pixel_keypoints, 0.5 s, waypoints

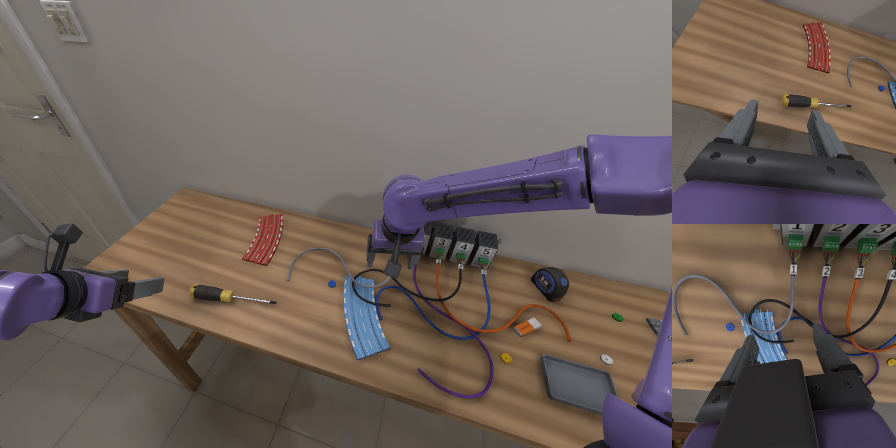R 122 82 650, 2 57 82, 100 5 -6, 79. L -378 110 557, 16 6 98, 97 15 -17, 70. Base. Camera 1417, 0 -74 -67

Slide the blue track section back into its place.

R543574393510636363563619405 L238599500 B500500500
